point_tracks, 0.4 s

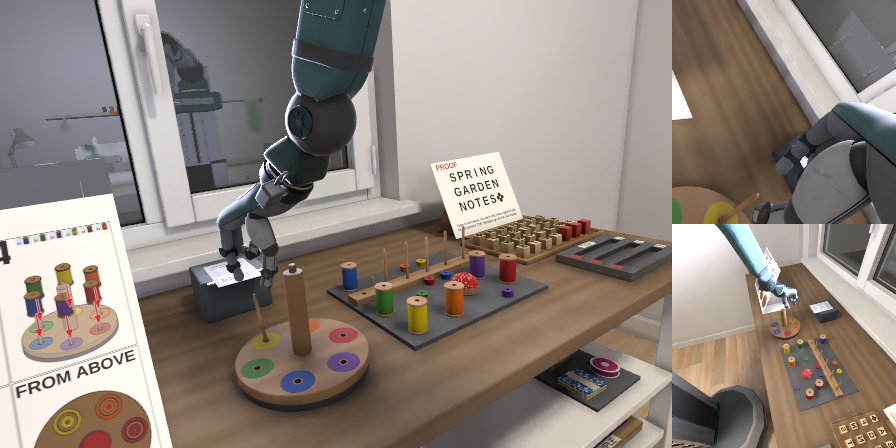R -115 70 538, 3 94 34, -86 -15 49, 20, tips 15 22 125, 15 71 126, 6 44 74. Base. Camera 323, -9 -96 -26
0: (240.8, 189.3, 0.497)
1: (261.9, 277.9, 0.528)
2: (239.7, 271.6, 0.548)
3: (0.015, 0.022, 0.125)
4: (0.015, 0.071, 0.126)
5: (0.006, 0.044, 0.074)
base: (0.000, 0.000, 0.000)

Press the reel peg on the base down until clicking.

0: (238.1, 197.6, 0.492)
1: (258.4, 286.2, 0.524)
2: (238.1, 280.3, 0.541)
3: (0.015, 0.025, 0.124)
4: (0.015, 0.068, 0.125)
